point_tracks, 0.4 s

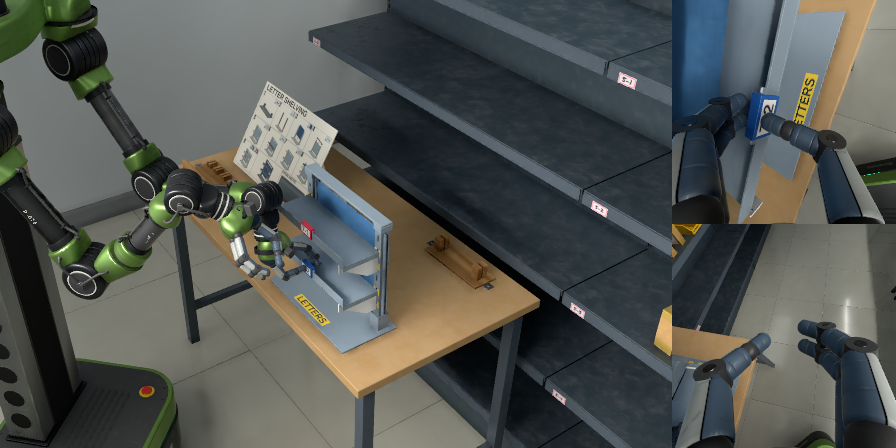R -137 87 1707, 57 82 -5, -66 43 -61, 29, tips 0 -23 145, 12 23 146, -12 22 147. L -86 128 2067, 59 61 53, -61 77 -20, 17, tips 0 -13 131, 12 -47 149, -12 -47 149. Base. Camera 1421, 0 -82 -57
0: (236.6, 217.8, 1.712)
1: (277.5, 259.6, 1.722)
2: (260.9, 270.3, 1.692)
3: (0.000, -0.023, 0.145)
4: (0.012, 0.023, 0.146)
5: (-0.012, 0.022, 0.147)
10: (270.9, 245.3, 2.004)
11: (296.5, 279.2, 2.064)
12: (305.5, 267.9, 2.071)
13: (0.000, -0.013, 0.131)
14: (0.012, -0.047, 0.149)
15: (-0.012, -0.047, 0.149)
base: (0.000, 0.000, 0.000)

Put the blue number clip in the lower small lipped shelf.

0: (236.7, 217.9, 1.712)
1: (277.6, 259.6, 1.722)
2: (261.0, 270.4, 1.692)
10: (258.6, 242.7, 1.978)
11: (284.9, 277.2, 2.037)
12: (294.2, 265.6, 2.045)
13: (0.000, -0.012, 0.132)
14: (0.012, -0.047, 0.148)
15: (-0.012, -0.047, 0.148)
